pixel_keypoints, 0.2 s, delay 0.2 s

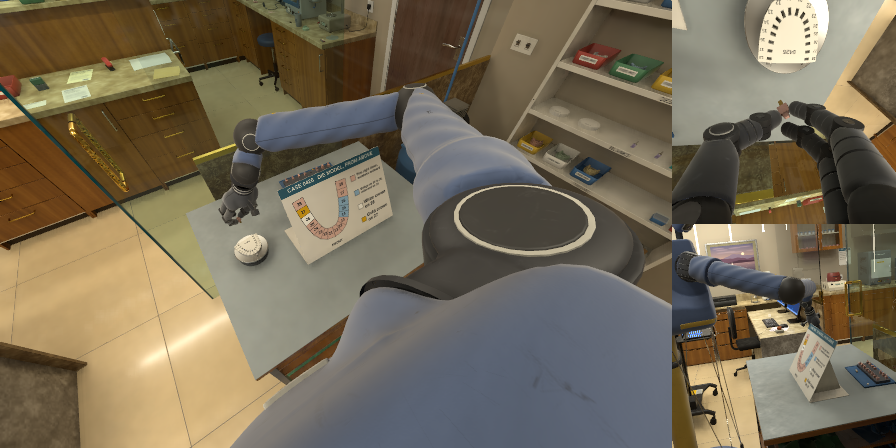R -352 -30 913, -40 44 80, -71 40 -57, 3, tips 0 -15 176, 15 15 178, -15 7 177. Base. Head -45 52. Camera 1726, 0 -61 -79

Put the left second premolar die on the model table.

R408490459402507460398509466t500503498i500494498m500500500 B500500500
